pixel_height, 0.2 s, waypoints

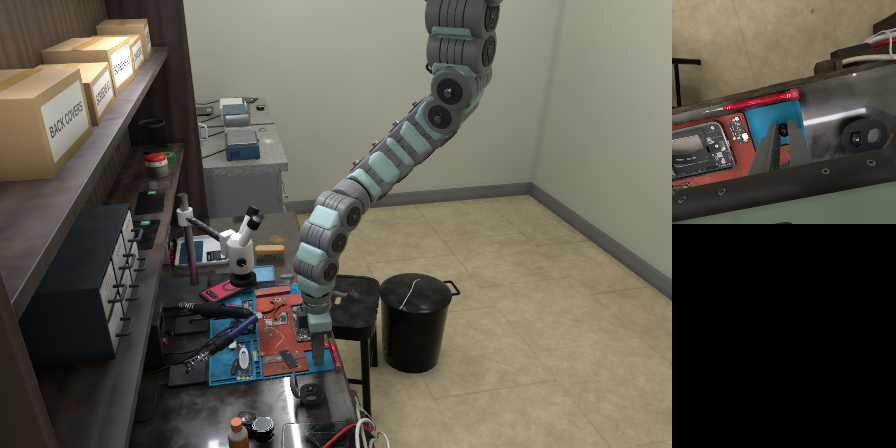R -44 833 975, 0 100 0, 20 0 -98, 13. Base. Camera 856, 0 44 90, 100 0 0

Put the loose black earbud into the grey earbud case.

R316350053500500500498
